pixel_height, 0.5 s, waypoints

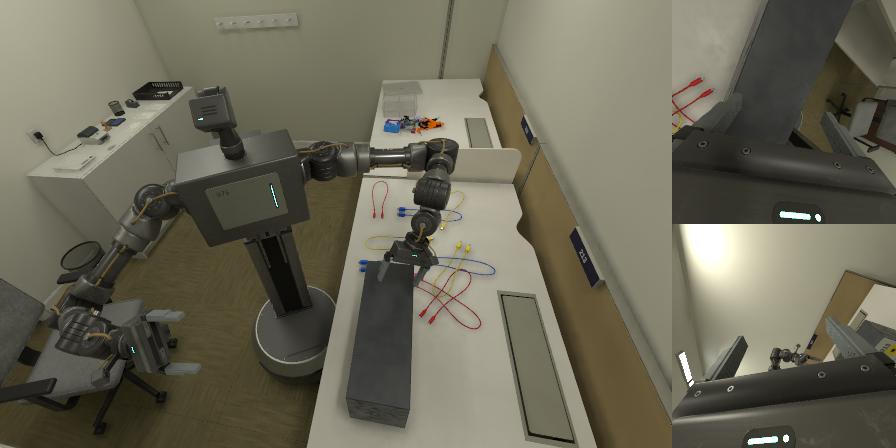R -353 583 272, 98 -18 -13, 9 86 -50, 110. L 120 817 557, -36 88 -30, -92 -39 -3, 110. Base. Camera 1127, -6 71 70, 100 9 0

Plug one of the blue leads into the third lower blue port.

R184341544500500500500 L397278311500500500500 B500500628
